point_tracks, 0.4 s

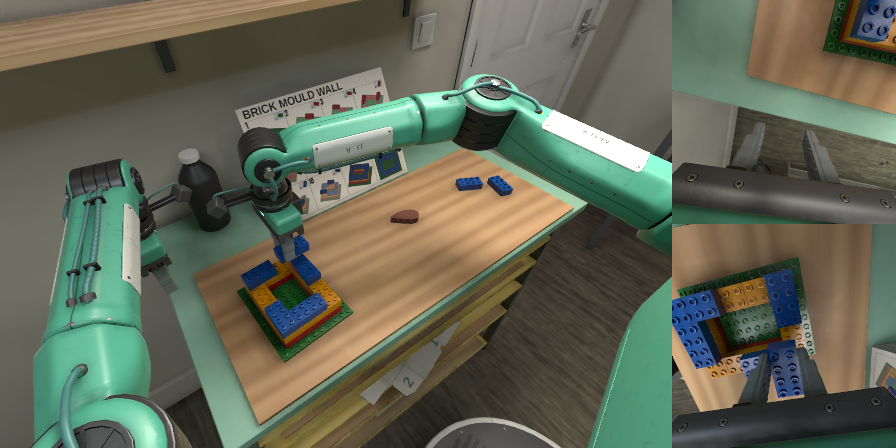R -101 48 654, 5 72 69, -57 -55 61, 30. L -316 98 620, 4 71 70, 62 53 -58, 44. Camera 600, -4 -72 -70
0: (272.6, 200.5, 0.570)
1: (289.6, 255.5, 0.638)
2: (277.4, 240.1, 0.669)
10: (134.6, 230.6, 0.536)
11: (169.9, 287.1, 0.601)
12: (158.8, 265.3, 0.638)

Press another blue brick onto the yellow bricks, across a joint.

0: (264.1, 204.0, 0.583)
1: (280.5, 255.7, 0.655)
2: (270.2, 244.0, 0.678)
10: (134.6, 230.6, 0.536)
11: (169.8, 287.1, 0.601)
12: (158.7, 265.4, 0.638)
